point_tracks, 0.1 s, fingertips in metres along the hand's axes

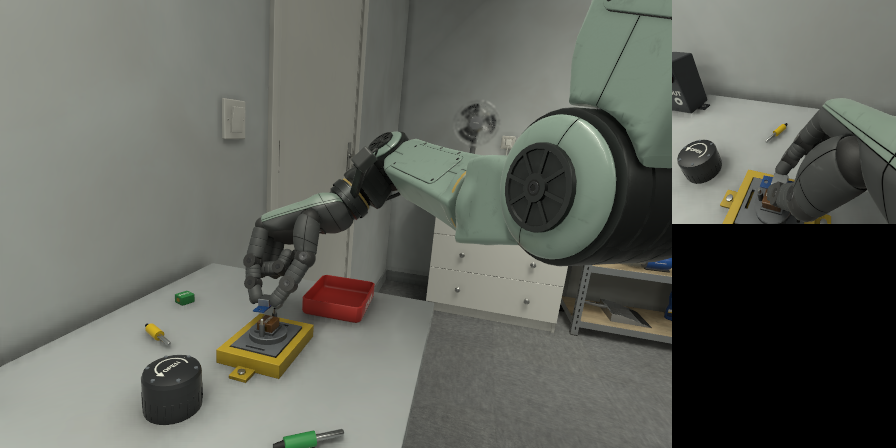R -91 93 542, -25 91 -33, -93 -13 34, 1, tips 20 42 148, 21 72 150, 8 53 82, -14 48 73. Camera 296, 6 -97 -23
0: (292.7, 211.9, 0.582)
1: (274.4, 293.4, 0.539)
2: (260.8, 290.5, 0.546)
3 thumb: (0.020, 0.042, 0.148)
4 index: (0.021, 0.072, 0.150)
5 middle: (0.008, 0.053, 0.082)
6 ring: (-0.014, 0.048, 0.073)

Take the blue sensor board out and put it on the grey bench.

0: (285.6, 205.7, 0.615)
1: (267.5, 282.0, 0.572)
2: (255.4, 279.5, 0.578)
3 thumb: (0.021, 0.056, 0.144)
4 index: (0.023, 0.059, 0.146)
5 middle: (0.008, 0.053, 0.080)
6 ring: (-0.014, 0.049, 0.071)
